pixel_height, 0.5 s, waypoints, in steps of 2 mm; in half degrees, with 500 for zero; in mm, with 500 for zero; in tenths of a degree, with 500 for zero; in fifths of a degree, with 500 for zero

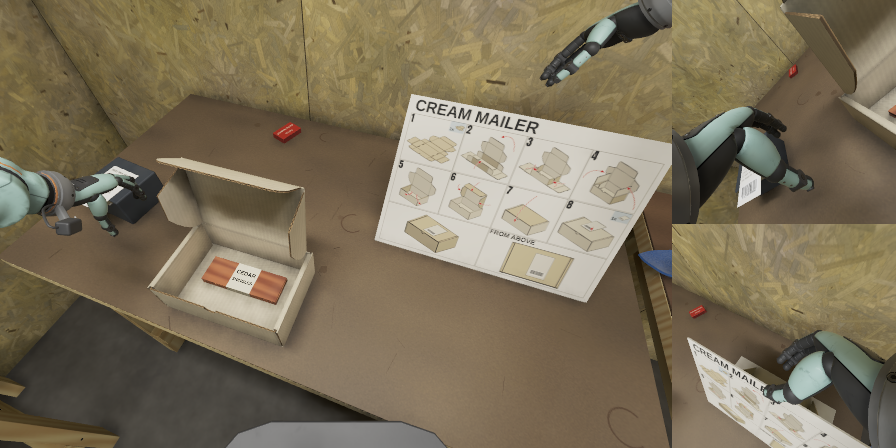R 341 251 482, -62 75 -23, 24 46 86, 34, tips 13 16 105, 18 63 105, 4 62 106. L -386 451 372, 3 100 9, -26 9 -96, 70, tips 13 2 105, 18 -80 106, 3 -80 106. Base. Head 0 45. Camera 1357, 0 79 61, 100 0 0

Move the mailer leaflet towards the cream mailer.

R546091540501500500501t500500500i500500500m500501500 L133221439501500500501t500500500i500500500m500500500 B500500500
